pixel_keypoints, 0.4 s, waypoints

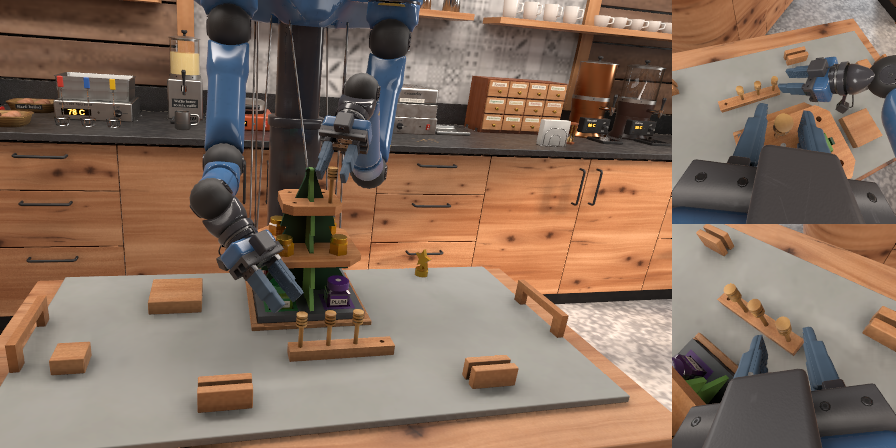R -88 127 878, 61 77 -17, -54 25 -81, 42. L -7 -99 970, -28 82 -50, -95 -17 25, 37. Base. Camera 541, 8 -94 -34

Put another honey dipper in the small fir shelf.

R424559491475630491454651491 L512353501 B500500500
